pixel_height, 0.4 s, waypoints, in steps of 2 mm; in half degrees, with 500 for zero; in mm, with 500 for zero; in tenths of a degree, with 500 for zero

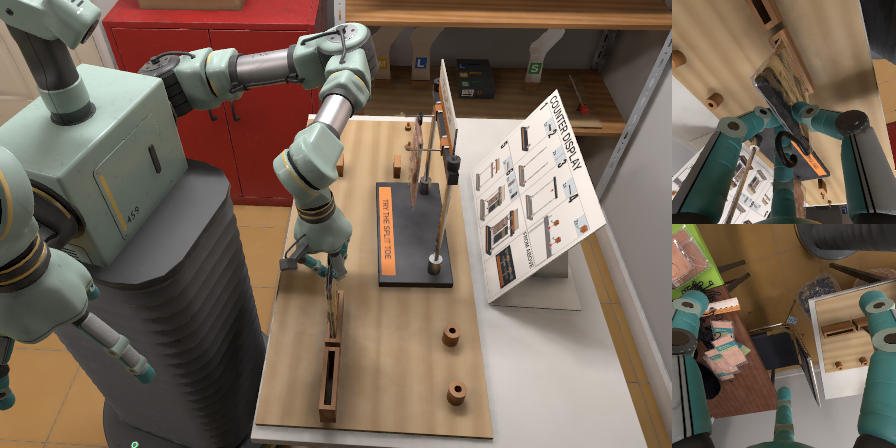R -292 511 291, 0 100 0, 75 0 66, 142, tips 0 -82 147, 71 41 147, -71 41 147. L -19 727 569, 14 99 -1, -99 14 7, 6, tips 0 17 146, 5 -5 146, -8 -6 145. Base. Camera 1730, -1 73 68, 100 2 0

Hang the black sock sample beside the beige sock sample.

R079349609500499500500 L331247531499499499494t500491496i492508494m506505496 B500500500
